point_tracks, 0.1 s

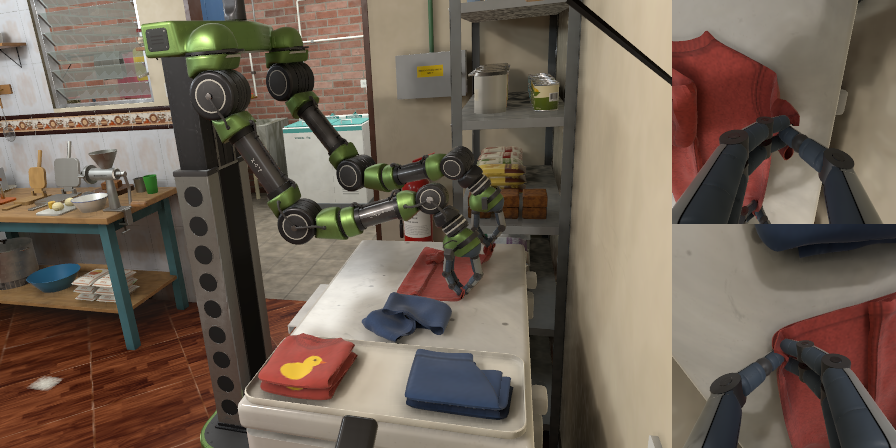R 312 156 1296, 9 95 30, -86 -9 51, 0, tips 0 -8 146, 12 5 147, -12 6 148. L 424 45 1458, 14 95 28, 92 -2 -40, 0, tips 0 3 144, 12 -3 147, -12 -3 146. Base. Camera 598, -9 -95 -30
0: (460.8, 240.6, 1.259)
1: (465.4, 286.9, 1.290)
2: (457.5, 285.7, 1.301)
3: (0.000, -0.008, 0.146)
4: (0.012, 0.005, 0.147)
5: (-0.012, 0.006, 0.148)
10: (485.2, 197.6, 1.425)
11: (491.5, 239.3, 1.454)
12: (484.0, 239.3, 1.462)
13: (0.000, 0.003, 0.144)
14: (0.012, -0.003, 0.147)
15: (-0.012, -0.003, 0.146)
base: (0.000, 0.000, 0.000)

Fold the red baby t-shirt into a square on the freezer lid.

0: (455.5, 238.3, 1.264)
1: (463.8, 284.6, 1.290)
2: (455.9, 283.9, 1.301)
3: (0.000, 0.020, 0.128)
4: (0.012, -0.018, 0.134)
5: (-0.012, -0.018, 0.135)
10: (476.9, 194.0, 1.431)
11: (485.4, 235.4, 1.457)
12: (478.0, 235.8, 1.465)
13: (0.000, -0.022, 0.128)
14: (0.012, 0.019, 0.135)
15: (-0.012, 0.018, 0.134)
